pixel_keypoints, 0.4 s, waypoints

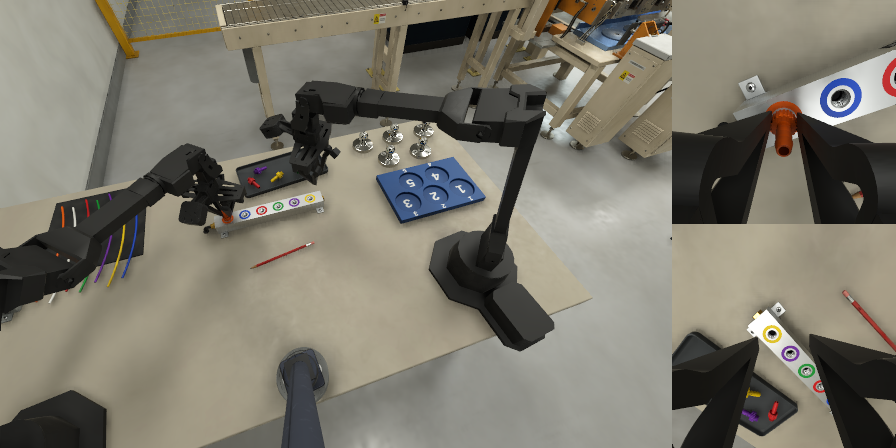R -49 -118 695, 1 57 82, -32 78 -54, 38. L -292 -26 758, 0 57 82, 99 10 -7, 18. Camera 657, 0 -57 -82

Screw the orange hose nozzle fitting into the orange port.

R475365500483414500475439500 L373438499400485498380482499
